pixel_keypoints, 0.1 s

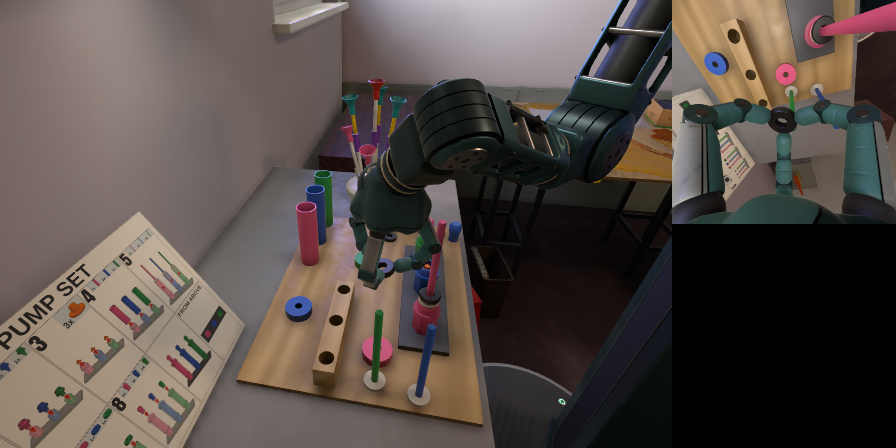R 66 67 508, -2 82 57, 54 49 -69, 30, tips 0 -26 136, 19 11 136, -18 11 136. Base. Camera 549, -2 -83 -56

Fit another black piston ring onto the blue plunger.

R575476429553580428572602449t500503498i499497499m502497498 B500500500
